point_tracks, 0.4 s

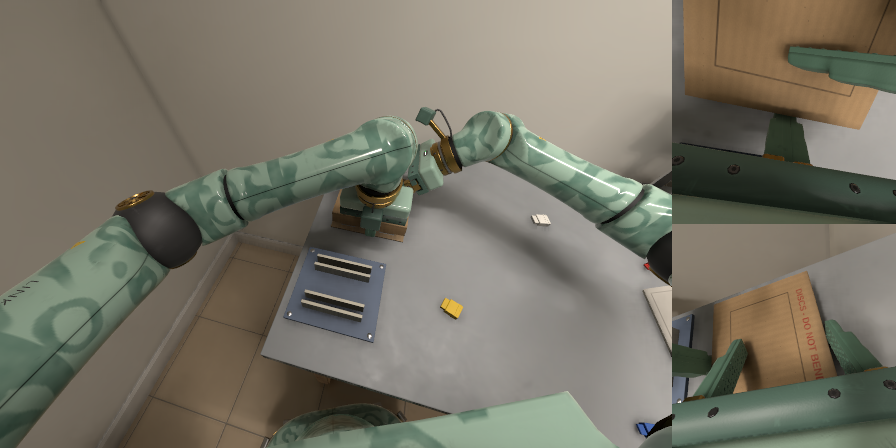R 100 -85 541, -76 29 58, 26 -68 68, 85. L 69 11 500, 4 51 86, 97 20 -16, 0. Base. Head -9 53. Camera 427, 0 -60 -80
0: (437.1, 159.4, 0.472)
1: (377.9, 198.6, 0.506)
2: (384.5, 170.5, 0.577)
10: (375.8, 191.5, 0.397)
11: (374.9, 229.6, 0.498)
12: (365.0, 227.6, 0.502)
base: (0.000, 0.000, 0.000)
head: (-0.150, 0.932)

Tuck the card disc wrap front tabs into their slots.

0: (435.8, 161.2, 0.474)
1: (377.4, 200.2, 0.507)
2: (383.3, 172.9, 0.577)
10: (375.1, 191.7, 0.396)
11: (374.3, 228.9, 0.499)
12: (364.3, 226.9, 0.502)
